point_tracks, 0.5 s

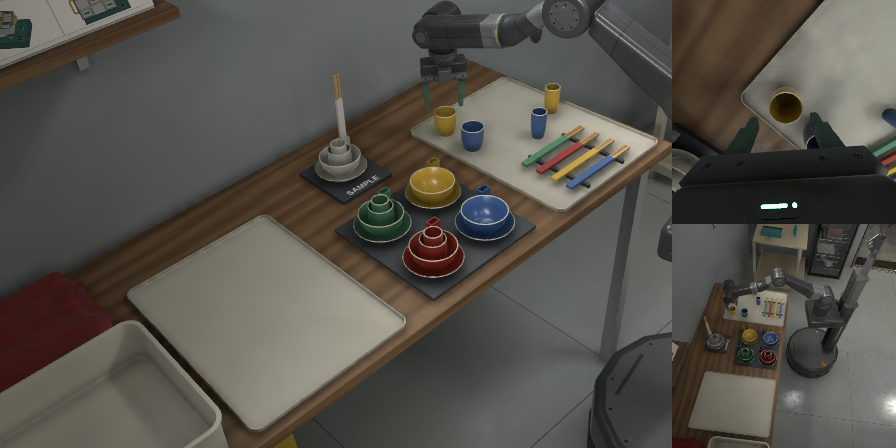R 275 -311 1998, 11 77 63, 99 -9 -6, 74. Base. Camera 1155, -11 -77 -63
0: (441.9, 58.6, 1.923)
1: (424.5, 102.8, 2.001)
2: (461.4, 99.3, 1.995)
base: (0.000, 0.000, 0.000)

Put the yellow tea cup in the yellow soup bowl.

0: (443.3, 57.3, 1.930)
1: (425.9, 101.3, 2.009)
2: (462.7, 97.7, 2.003)
